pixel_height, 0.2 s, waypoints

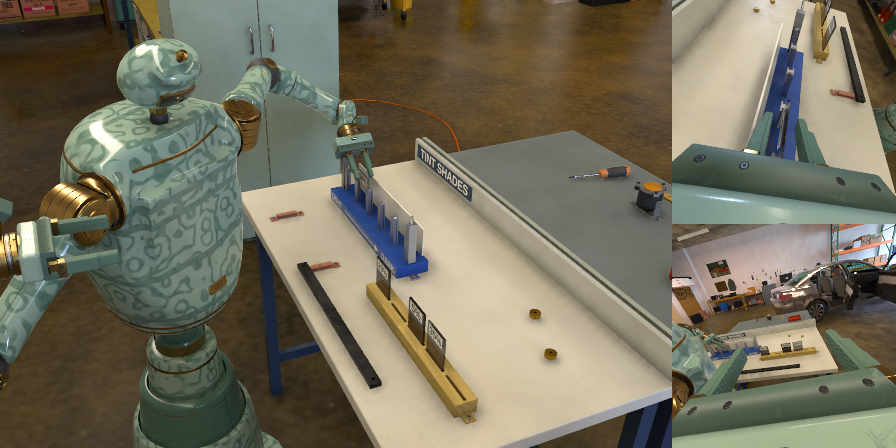R -365 547 887, 91 7 40, 41 -3 -91, 110. L 65 881 1764, 28 62 -74, -93 0 -35, 32. Base. Camera 1025, -1 51 86, 100 2 0

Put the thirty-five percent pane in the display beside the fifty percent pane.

R104238478 L363173145500499501500 B500500500
